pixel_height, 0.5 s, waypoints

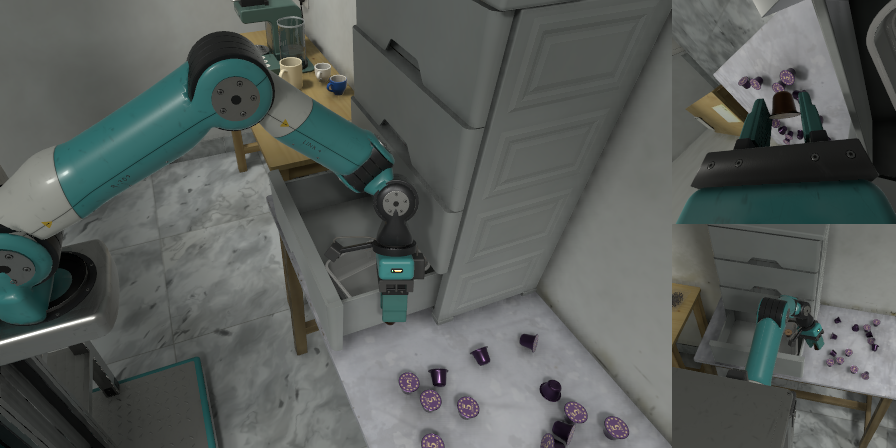R 96 620 451, 2 89 -45, 4 45 89, 36. Camera 748, 0 69 73, 100 0 0

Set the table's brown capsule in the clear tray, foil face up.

R387271154506530469497
